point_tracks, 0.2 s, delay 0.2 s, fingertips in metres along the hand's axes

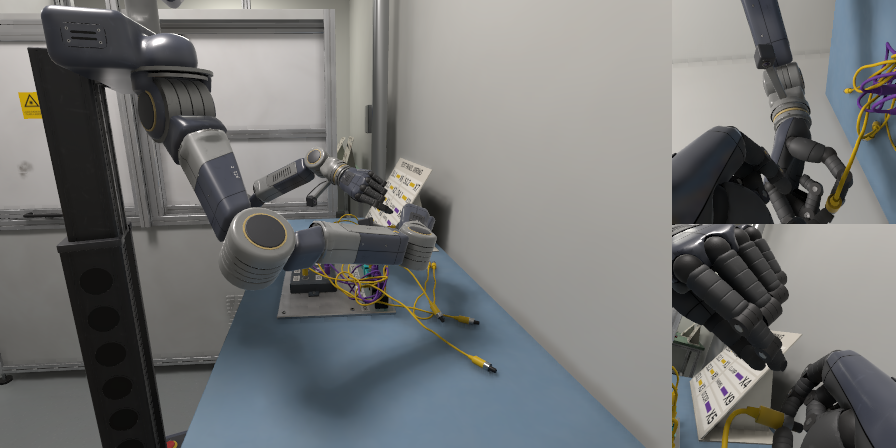R 162 18 913, -5 37 93, 36 -86 36, 1, tips 17 35 105, 18 58 107, 7 45 63, -10 43 56, -22 42 51. L 123 -35 898, 84 54 4, 0 -6 100, 12, tips 15 -28 124, 15 -66 125, 6 -43 74, -10 -40 66, -22 -39 60. Base. Camera 405, -1 -96 -26
0: (412.0, 210.8, 0.802)
1: (399.1, 234.0, 0.909)
2: (401.6, 226.7, 0.917)
3 thumb: (0.017, 0.035, 0.105)
4 index: (0.018, 0.058, 0.107)
5 middle: (0.007, 0.045, 0.063)
6 ring: (-0.010, 0.043, 0.056)
7 little: (-0.022, 0.042, 0.051)
10: (344.2, 181.6, 0.894)
11: (384.6, 208.4, 0.914)
12: (386.4, 208.7, 0.882)
13 thumb: (0.015, -0.028, 0.124)
14 index: (0.015, -0.066, 0.125)
15 middle: (0.006, -0.043, 0.074)
16 ring: (-0.010, -0.040, 0.066)
17 little: (-0.022, -0.039, 0.060)
base: (0.000, 0.000, 0.000)

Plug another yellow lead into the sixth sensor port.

0: (411.9, 210.7, 0.802)
1: (399.2, 233.8, 0.910)
2: (401.6, 226.8, 0.917)
3 thumb: (0.021, 0.049, 0.099)
4 index: (0.021, 0.047, 0.101)
6 ring: (-0.010, 0.044, 0.056)
7 little: (-0.021, 0.042, 0.051)
10: (344.2, 181.6, 0.894)
11: (384.5, 208.4, 0.914)
12: (386.4, 208.7, 0.882)
13 thumb: (0.016, -0.027, 0.124)
17 little: (-0.021, -0.039, 0.060)
